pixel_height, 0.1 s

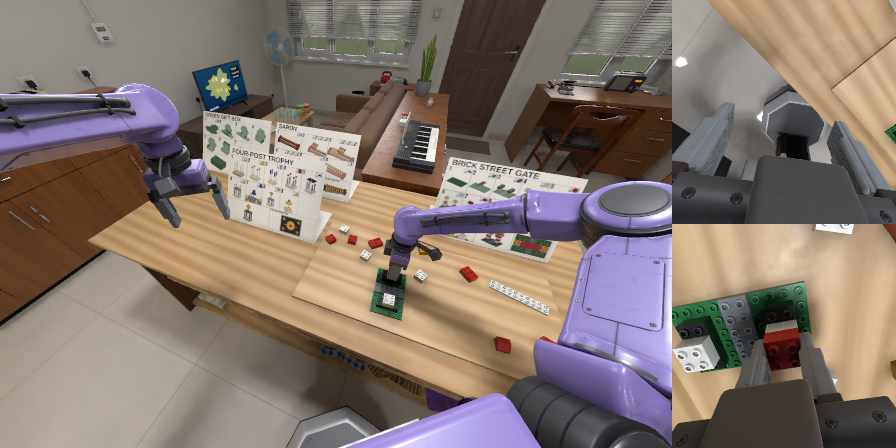R 186 601 404, 0 100 0, 31 0 95, 31. L -300 337 367, 0 100 0, 97 0 25, 94. Base. Camera 672, 0 70 71, 100 0 0

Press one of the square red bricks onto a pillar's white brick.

R393269071499500500514 L200215335 B500500500
